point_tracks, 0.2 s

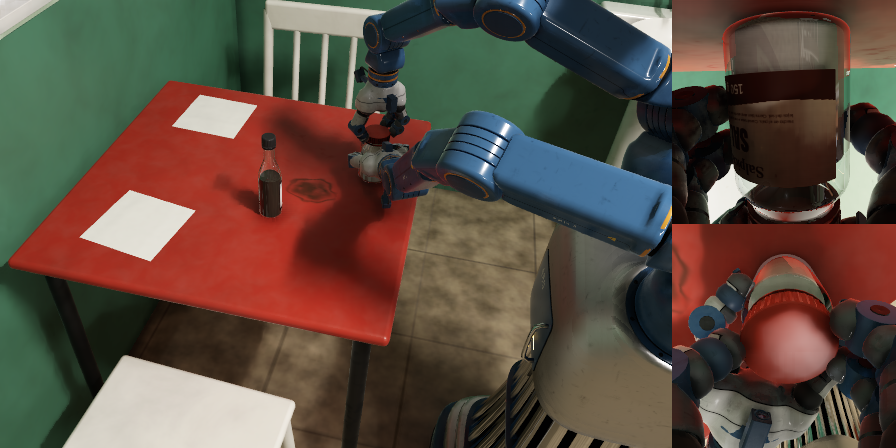R 87 -199 1278, -4 74 68, 87 -30 38, 45, tips 0 -33 115, 22 33 116, -9 36 117. L 90 -147 1320, -18 -30 94, -98 8 -16, 57, tips 0 44 117, 17 -36 116, -13 -36 116. Camera 1558, 5 -74 -67
0: (381.6, 77.6, 1.197)
1: (363.2, 132.6, 1.266)
2: (389.4, 125.1, 1.290)
3: (0.000, -0.033, 0.115)
4: (0.022, 0.033, 0.116)
5: (-0.009, 0.036, 0.117)
10: (390.9, 167.6, 1.207)
11: (359.0, 156.9, 1.313)
12: (393.4, 154.6, 1.326)
13: (0.000, 0.044, 0.117)
14: (0.017, -0.036, 0.116)
15: (-0.013, -0.036, 0.116)

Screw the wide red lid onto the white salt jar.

0: (381.0, 77.8, 1.199)
1: (365.2, 130.9, 1.273)
2: (386.8, 126.9, 1.287)
3: (0.000, -0.013, 0.106)
4: (0.008, 0.017, 0.109)
5: (-0.013, 0.015, 0.110)
10: (391.5, 168.0, 1.208)
11: (361.9, 157.2, 1.314)
12: (389.7, 155.0, 1.325)
13: (0.000, 0.017, 0.107)
14: (0.013, -0.019, 0.112)
15: (-0.015, -0.020, 0.112)
